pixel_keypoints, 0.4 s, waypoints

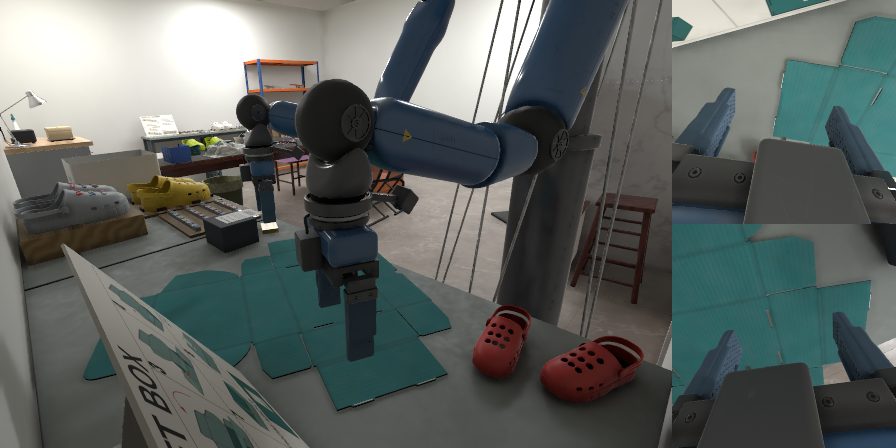R -166 -31 820, 5 94 34, -32 -30 90, 94. L 8 112 406, 4 94 35, -32 -32 89, 94. Base. Camera 387, -4 -94 -34

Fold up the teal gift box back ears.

R420447569427523595423508541 L464508700464607628478649744 B500500500
